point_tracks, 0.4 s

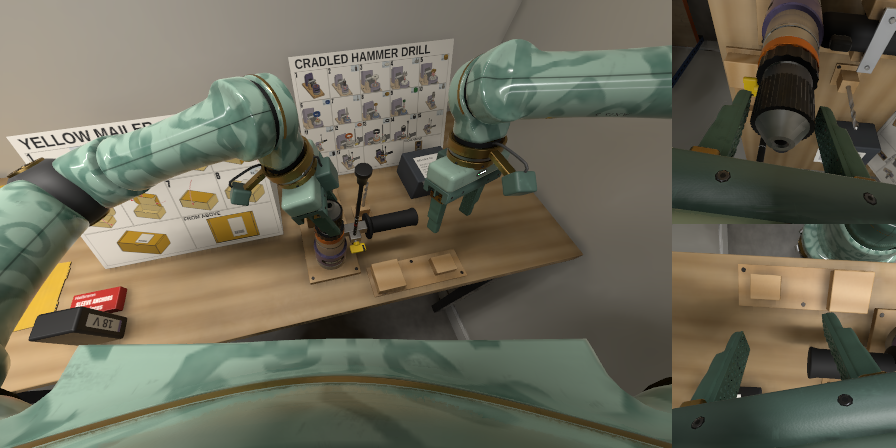R 202 -14 430, 11 67 73, -88 41 -25, 65. L -9 -18 426, 37 45 81, -8 -86 51, 56. Base. Camera 553, 0 -51 -86
0: (469.4, 155.4, 0.343)
1: (467.3, 205.5, 0.441)
2: (430.8, 224.8, 0.420)
10: (295.7, 169.7, 0.329)
11: (328.7, 195.5, 0.446)
12: (331.6, 231.7, 0.407)
base: (0.000, 0.000, 0.000)

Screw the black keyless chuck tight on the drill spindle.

0: (469.5, 155.4, 0.342)
1: (467.4, 205.4, 0.441)
2: (430.9, 224.8, 0.420)
10: (305.5, 186.1, 0.316)
11: (314.7, 200.5, 0.441)
12: (346.6, 224.5, 0.415)
base: (0.000, 0.000, 0.001)
